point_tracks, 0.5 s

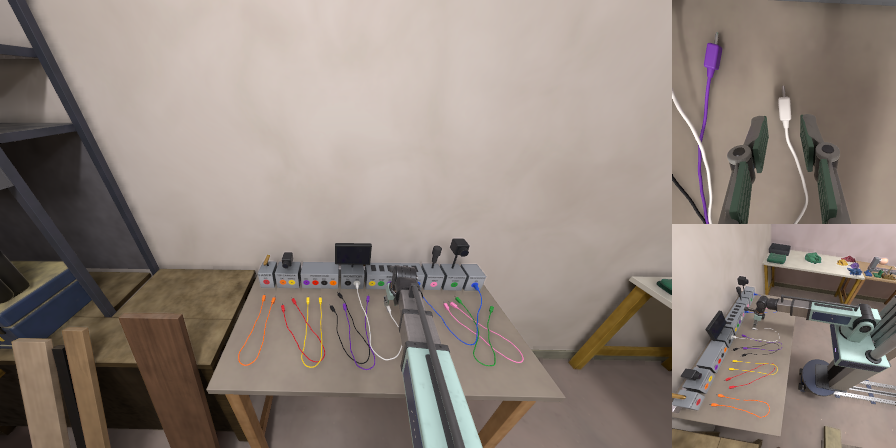R 233 331 986, -2 65 76, 100 -3 6, 30. Base. Camera 1691, 0 -86 -50
0: (396.3, 288.8, 0.895)
1: (384.3, 301.5, 0.985)
2: (395.9, 300.9, 0.988)
base: (0.000, 0.000, 0.000)

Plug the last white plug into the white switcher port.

0: (395.2, 296.1, 0.925)
1: (383.3, 308.0, 1.013)
2: (394.4, 307.0, 1.018)
